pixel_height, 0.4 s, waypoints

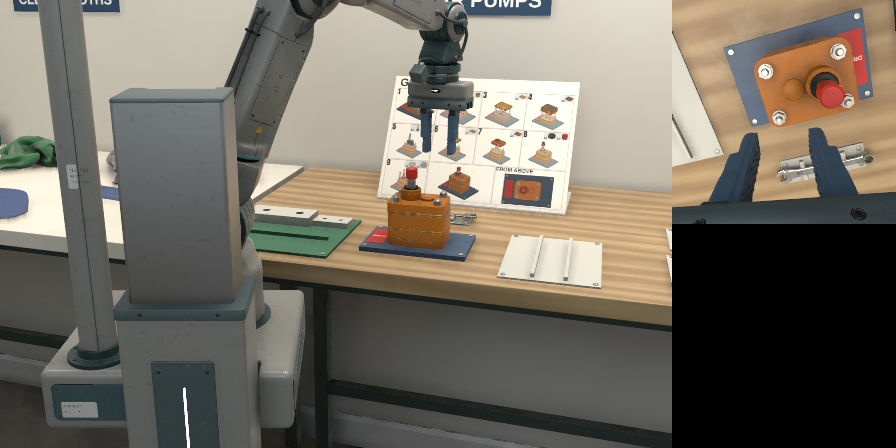R 188 307 1405, 1 100 0, -88 0 48, 37. Camera 492, 0 31 95, 100 1 0

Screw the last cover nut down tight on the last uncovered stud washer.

R428132215500500500500
